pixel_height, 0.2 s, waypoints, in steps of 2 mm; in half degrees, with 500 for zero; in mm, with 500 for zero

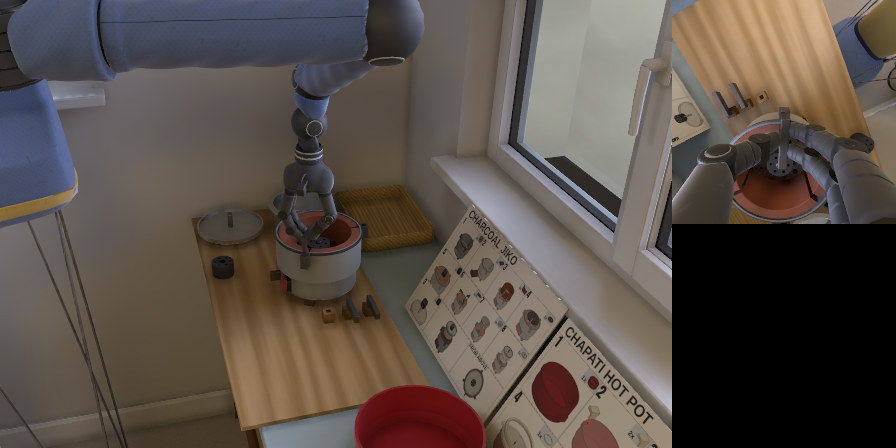R -57 868 1478, -2 100 -1, -97 -2 24, 6, tips 0 -14 176, 15 14 177, -15 14 178. Camera 1847, 0 50 87, 100 -1 0

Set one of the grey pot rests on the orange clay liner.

R307233488502500499494t500524488i500482492m500482492
